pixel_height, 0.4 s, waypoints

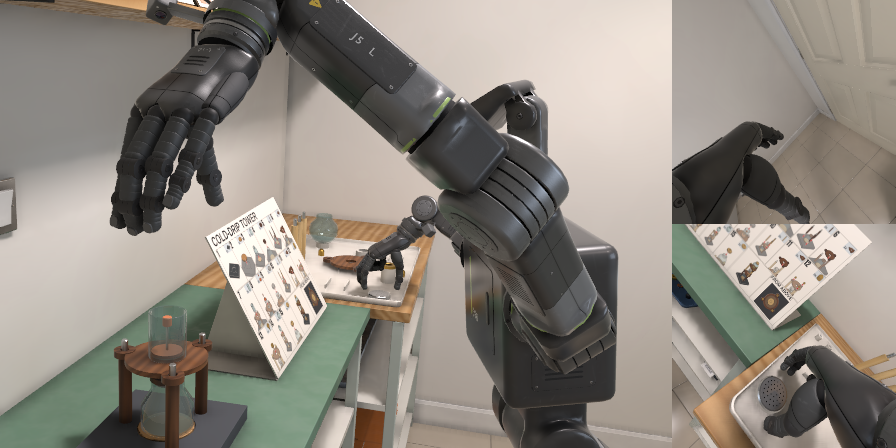R 149 553 1695, -2 100 0, -99 -2 -13, 70, tips 15 4 125, 23 90 125, 6 89 126, -10 40 66, -21 39 59. L -132 129 583, 0 100 0, 43 0 90, 96, tips 15 12 123, 21 -106 124, 4 -106 125, -13 -107 122, -28 -104 102. Base. Camera 597, 1 23 97, 100 -6 0

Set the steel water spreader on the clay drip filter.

R378290027499500500501t500501500i500498500m500498500r500500500l500500500 L173202469500500500500 B500500500
